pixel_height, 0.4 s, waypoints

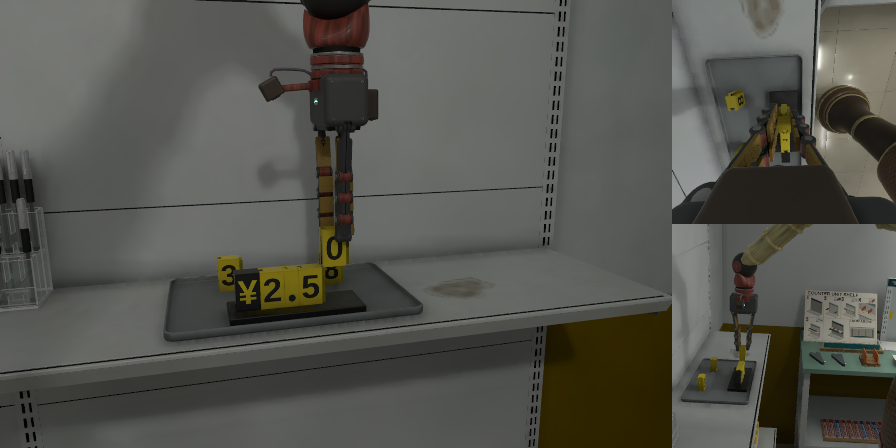R 3 138 661, 1 100 1, 25 1 -97, 20. Base. Camera 255, 0 21 98, 100 1 0

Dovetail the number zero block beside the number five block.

R338224115500501500497 B500500500
